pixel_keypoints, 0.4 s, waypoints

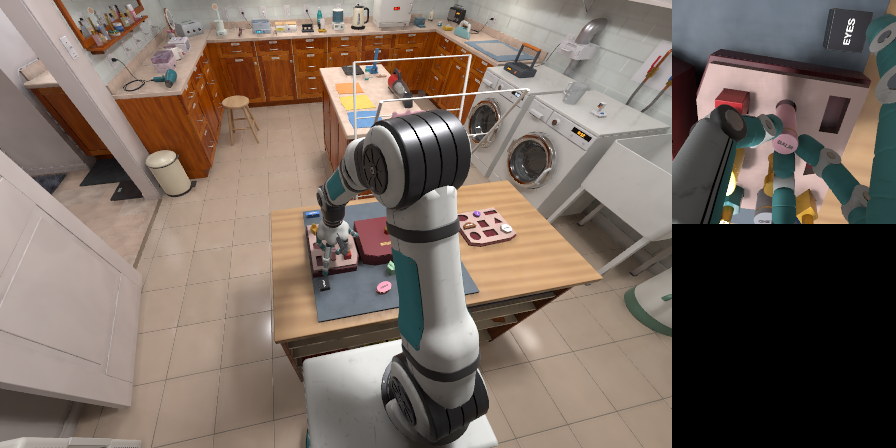R -8 88 886, 1 65 76, -83 -42 37, 14, tips 0 -15 146, 90 -29 144, 10 13 146, -8 12 146, -96 -32 142. Base. Camera 839, 0 -66 -76

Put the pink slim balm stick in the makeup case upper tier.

R496505503499540505495536499t500514492i500500500m492489493r508489492l497499498 B500501500
